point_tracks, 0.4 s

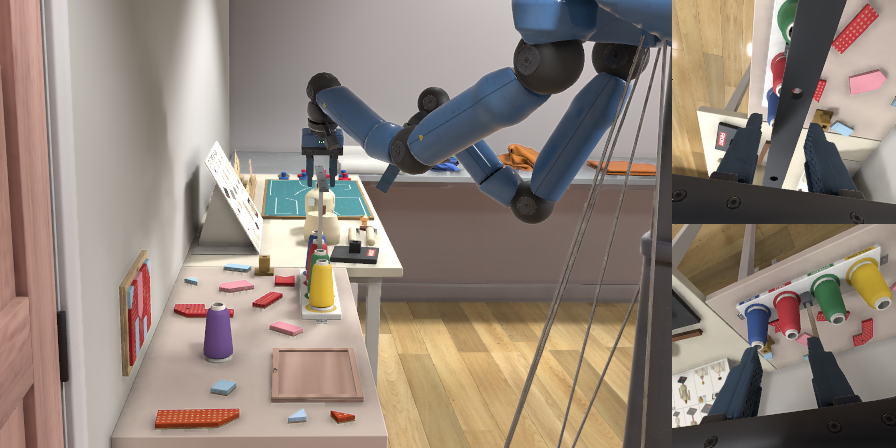R 116 -95 2023, -49 82 28, -18 22 -96, 45. L -35 -103 1994, -4 88 47, -100 -1 -6, 42. Base. Camera 646, 2 -97 -23
0: (409.8, 140.2, 1.988)
1: (385.5, 180.6, 2.054)
2: (382.0, 185.5, 1.992)
10: (321.6, 131.6, 1.938)
11: (307.0, 179.1, 1.992)
12: (333.1, 179.4, 1.996)
base: (0.000, 0.000, 0.000)

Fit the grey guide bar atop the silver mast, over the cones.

0: (409.9, 140.2, 1.988)
1: (385.6, 180.6, 2.053)
2: (382.1, 185.5, 1.991)
10: (322.6, 119.9, 1.935)
11: (308.0, 167.8, 1.990)
12: (334.2, 168.1, 1.993)
